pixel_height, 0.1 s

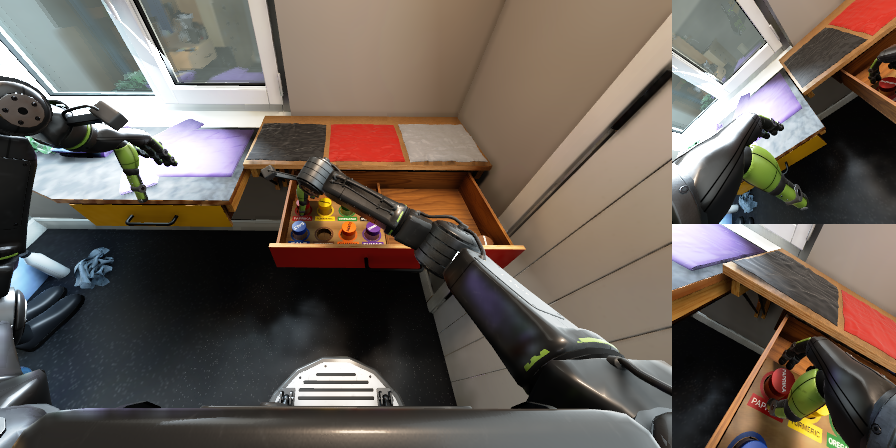R -101 487 489, -22 98 1, -2 -1 100, 55, tips 15 12 124, 24 81 126, 6 82 126, -10 40 63, -21 39 58. L -380 303 381, 0 100 0, 0 0 -100, 96, tips 15 12 123, 21 -106 124, 4 -106 125, -13 -107 122, -28 -104 102. Base. Head 0 50. Camera 542, 0 77 64, 100 0 0

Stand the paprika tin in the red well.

R302202056500500500499t499500500i500500500m501500500r500500502l500500502 L156177239500500500500 B500500500 E501500
